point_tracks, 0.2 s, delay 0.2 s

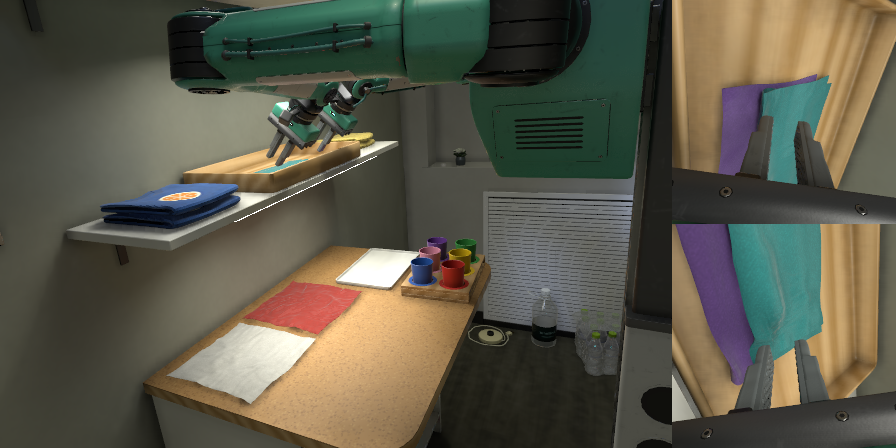R -50 -221 1237, -50 67 55, -72 -67 17, 20. L -144 -161 1081, -50 67 54, -72 -67 17, 20. Base. Camera 601, -10 -95 -30
0: (338.8, 107.3, 1.172)
1: (321.9, 147.4, 1.234)
2: (311.6, 138.1, 1.241)
10: (297.8, 116.0, 1.016)
11: (269.2, 150.7, 1.085)
12: (280.8, 161.4, 1.078)
base: (0.000, 0.000, 0.000)

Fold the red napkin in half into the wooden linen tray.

0: (344.8, 98.3, 1.156)
1: (328.0, 139.9, 1.218)
2: (316.2, 129.4, 1.225)
10: (303.9, 105.6, 1.000)
11: (273.8, 140.8, 1.069)
12: (287.1, 153.0, 1.062)
